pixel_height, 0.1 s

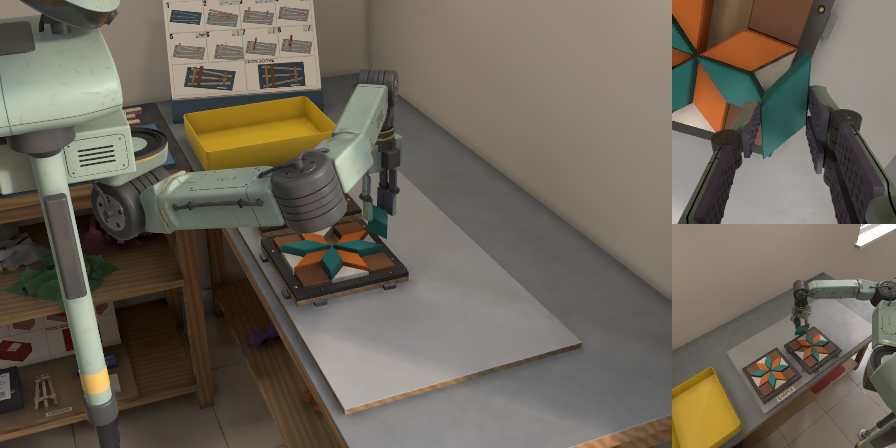R 70 762 1414, 1 100 0, 76 0 65, 37. Base. Camera 886, -1 49 87, 100 1 0

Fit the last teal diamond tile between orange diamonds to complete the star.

R357205122501517501492 B500500500
